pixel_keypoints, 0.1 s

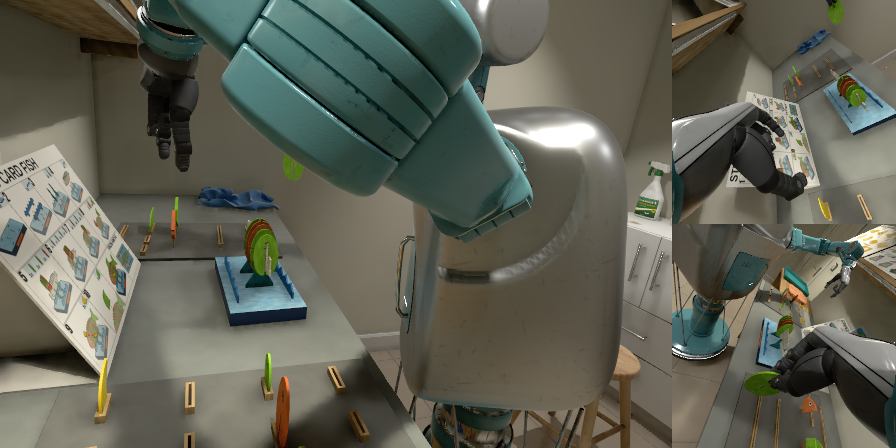R -108 -209 1117, -9 96 26, -6 26 -96, 0, tips 14 37 125, 23 50 126, 6 53 125. L -201 -83 521, -9 95 28, 58 28 -77, 44, tips 15 -6 121, 15 -87 122, 6 -44 74. Base. Camera 399, 9 -96 -28

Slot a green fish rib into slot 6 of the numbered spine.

R462310500460380503458381497t501505499i500502500m500500500 L336241500346404496330391503t500500500i500500500m500500499 B469550550
